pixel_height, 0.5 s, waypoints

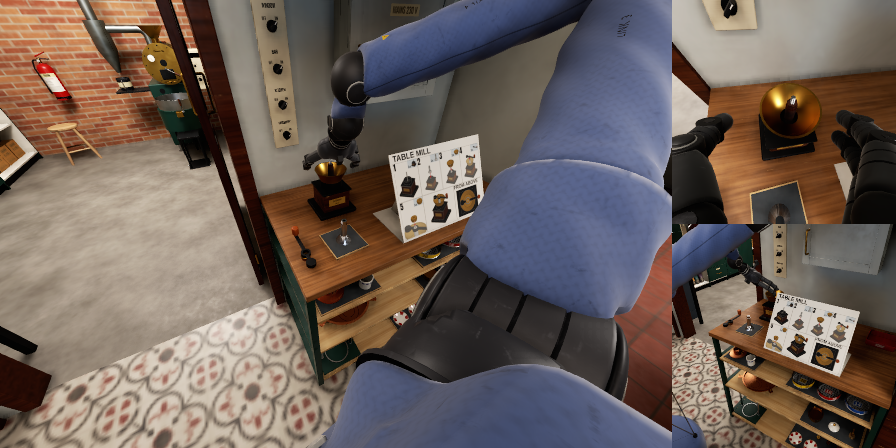R -20 349 731, -16 70 69, 97 -2 24, 136, tips 0 -80 176, 15 78 178, -15 78 178. Base. Head -46 40. Camera 576, 0 65 76, 100 0 0

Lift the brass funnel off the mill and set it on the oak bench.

R332157235509502503501t500500500i500500500m500500500 B500500500
